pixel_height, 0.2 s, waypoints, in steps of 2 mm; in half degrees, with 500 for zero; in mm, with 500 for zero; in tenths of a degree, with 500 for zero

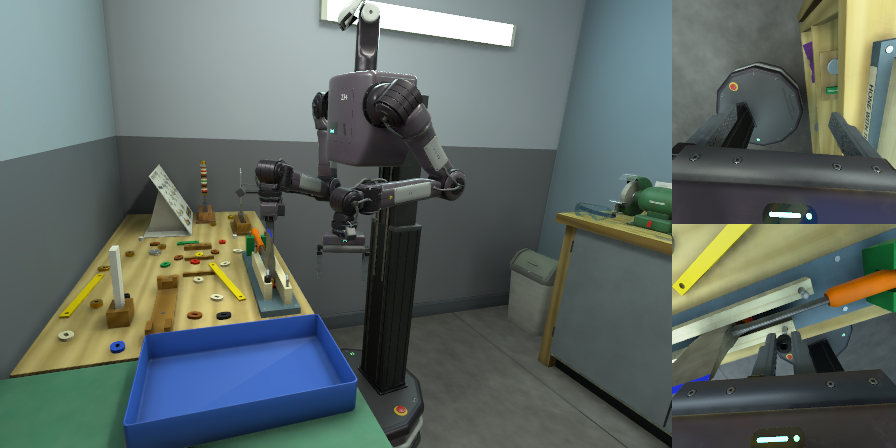R -186 353 1113, 0 100 0, -8 0 100, 16. L 34 402 969, 0 100 0, -100 0 -8, 110. Base. Camera 1252, 1 26 97, 100 -5 0

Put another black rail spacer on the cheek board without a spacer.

R270240447500500500484 L341274425500500500500 B500500500
